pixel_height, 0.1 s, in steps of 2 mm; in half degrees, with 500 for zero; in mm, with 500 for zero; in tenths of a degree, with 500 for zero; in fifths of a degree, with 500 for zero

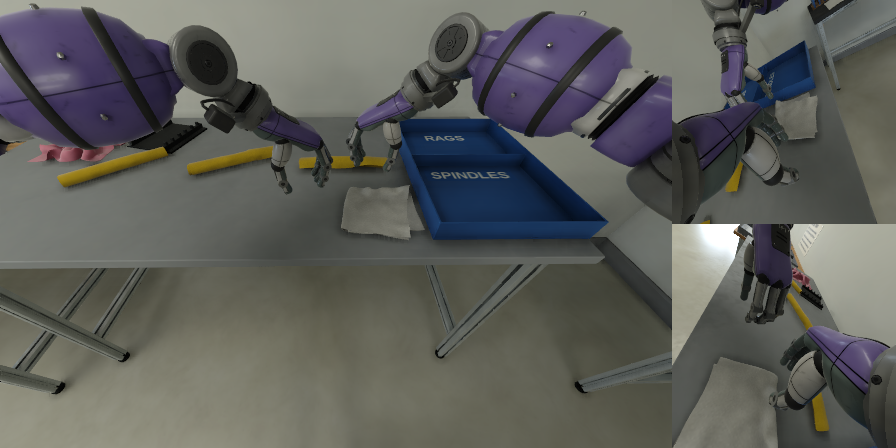R 75 267 438, 1 100 0, -92 1 39, 46, tips 15 16 125, 21 78 125, 4 77 125, -13 77 122. L -60 267 366, 0 100 0, -92 0 -39, 46, tips 15 -17 125, 21 -78 125, 4 -77 125, -13 -78 122. Base. Head 0 46. Camera 1243, 0 72 70, 100 0 0

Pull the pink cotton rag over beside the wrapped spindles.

R373161488500503500501t500500500m500500500 L300181488500497501499t500500500i500500500m499500500 E500499
